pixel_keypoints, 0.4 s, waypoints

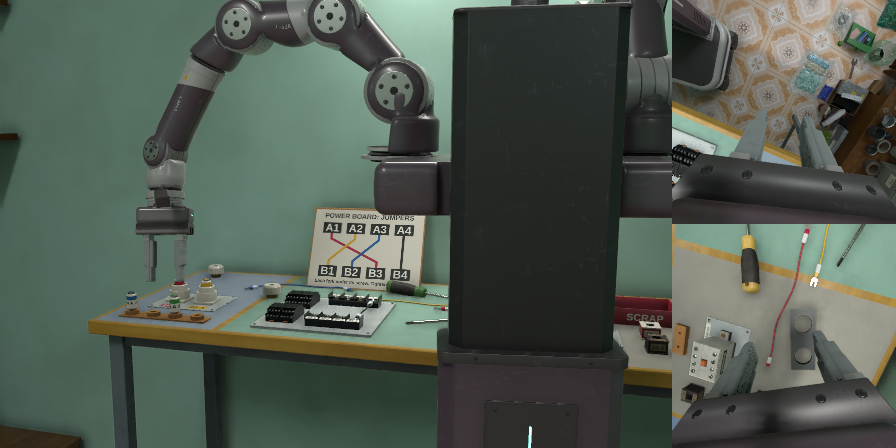R 423 68 1453, -26 97 5, -17 -10 98, 72. L -309 92 1250, 1 100 -6, -100 1 1, 42. Base. Camera 416, -1 -99 -15

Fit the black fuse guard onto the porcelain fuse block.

R737532520705600524692585523 L330476501313575501347574501 B500500500
